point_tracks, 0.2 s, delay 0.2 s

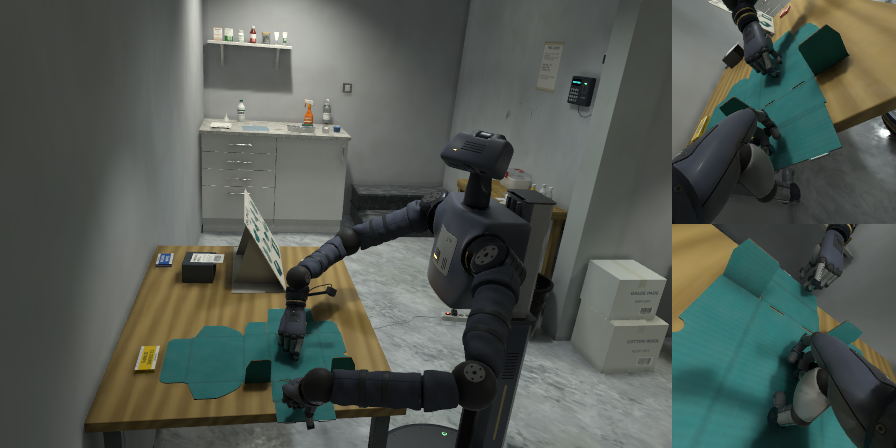R -114 379 1478, -9 94 32, 0 32 -95, 28, tips 16 17 106, 16 76 107, 6 43 75, -10 40 66, -21 39 60. L -77 460 1231, -11 89 44, 32 45 -83, 27, tips 16 -17 106, 16 -76 107, 6 -43 75, -10 -40 66, -21 -39 60. Base. Camera 861, 8 -94 -34
0: (298.3, 317.2, 1.439)
1: (296.3, 349.2, 1.501)
2: (295.1, 358.5, 1.456)
3: (0.016, 0.017, 0.106)
4: (0.016, 0.076, 0.107)
5: (0.006, 0.043, 0.075)
6: (-0.010, 0.040, 0.066)
7: (-0.021, 0.039, 0.060)
10: (307.8, 375.8, 1.178)
11: (306.0, 421.2, 1.211)
12: (300.7, 406.2, 1.251)
13: (0.016, -0.017, 0.106)
14: (0.016, -0.076, 0.107)
15: (0.006, -0.043, 0.075)
16: (-0.010, -0.040, 0.066)
17: (-0.021, -0.039, 0.060)
base: (0.000, 0.000, 0.000)

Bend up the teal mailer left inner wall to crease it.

0: (297.5, 321.3, 1.443)
1: (295.8, 353.0, 1.505)
2: (294.6, 362.4, 1.459)
4: (0.015, 0.076, 0.108)
6: (-0.011, 0.040, 0.067)
10: (306.3, 376.7, 1.193)
11: (304.6, 421.5, 1.226)
12: (299.2, 406.6, 1.265)
